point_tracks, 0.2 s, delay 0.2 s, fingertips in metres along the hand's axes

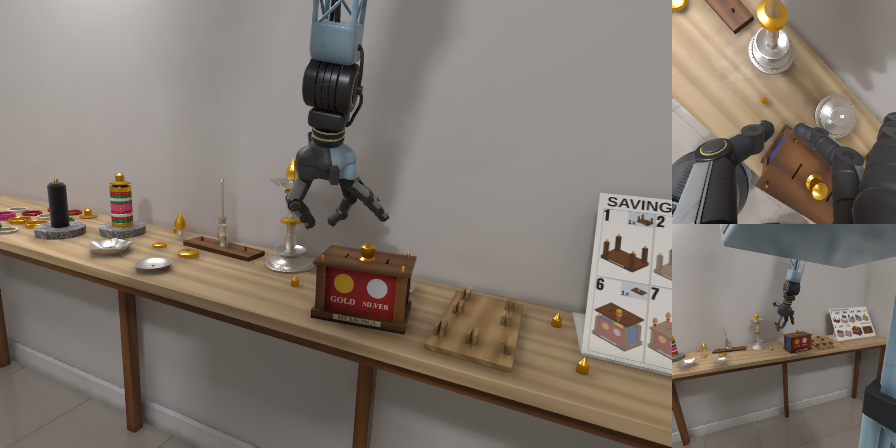R -30 -13 869, -8 79 61, 96 -10 26, 26, tips 0 -25 175, 30 125 157, 0 24 178, -30 124 157. Base. Camera 363, 6 -97 -23
0: (324.6, 166.2, 0.797)
1: (309.9, 217.9, 0.863)
2: (331.4, 215.7, 0.875)
3 thumb: (0.000, -0.025, 0.175)
4 index: (0.030, 0.125, 0.157)
5 middle: (0.000, 0.024, 0.178)
6 ring: (-0.030, 0.124, 0.157)
base: (0.000, 0.000, 0.000)

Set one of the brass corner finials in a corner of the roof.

0: (303.9, 192.2, 0.860)
1: (288.4, 241.3, 0.914)
2: (308.2, 237.6, 0.936)
3 thumb: (0.000, -0.026, 0.176)
5 middle: (0.000, 0.025, 0.178)
6 ring: (-0.030, 0.125, 0.157)
